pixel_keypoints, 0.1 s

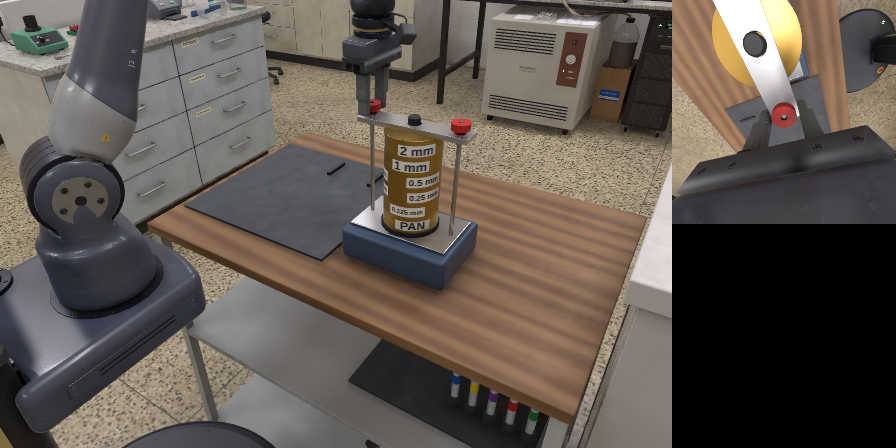R 65 -213 918, 3 83 55, -63 45 -64, 39. Base. Camera 628, -4 -83 -55

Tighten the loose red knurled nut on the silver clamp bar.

R536217500537312505532329494 B500500500
